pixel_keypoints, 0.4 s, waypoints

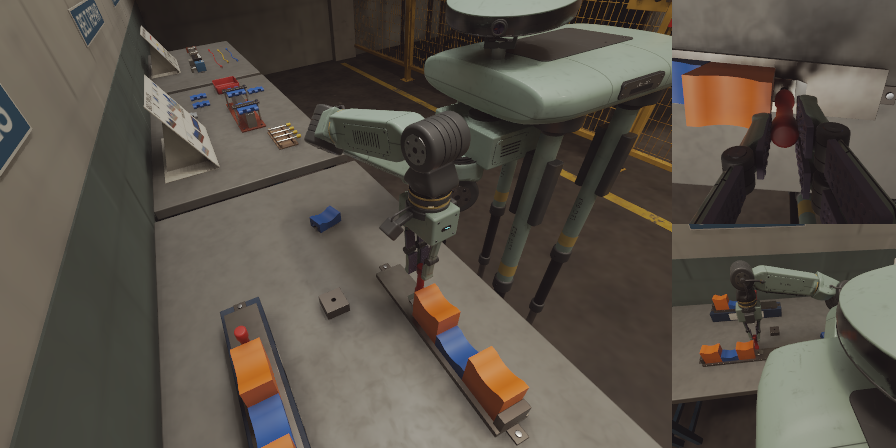R 156 77 615, 9 76 64, -49 -52 70, 17. Base. Camera 598, -9 -76 -64

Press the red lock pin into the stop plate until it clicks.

R590492512589574516579560506 B500500500
